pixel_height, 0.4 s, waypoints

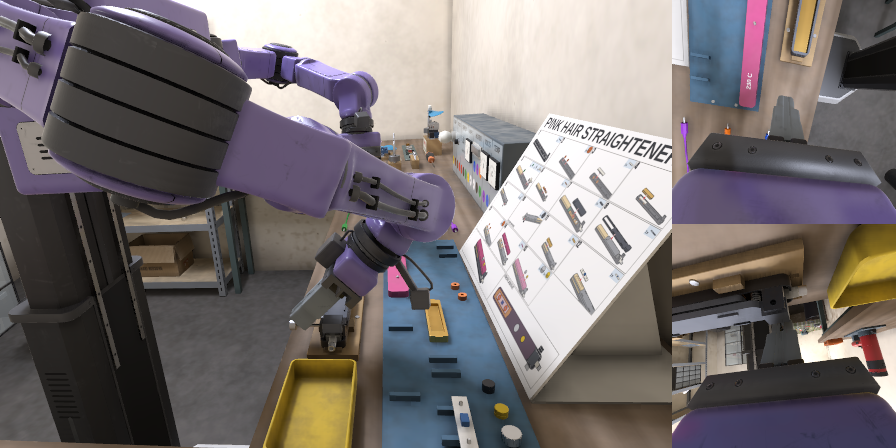R -63 296 512, -70 71 8, -11 0 -99, 3. L 32 226 856, -3 94 -34, -99 0 11, 0. Base. Camera 348, -2 32 95, 100 7 0

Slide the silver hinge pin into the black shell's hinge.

R311313052500500500497 L358194121500500500501 B500500500
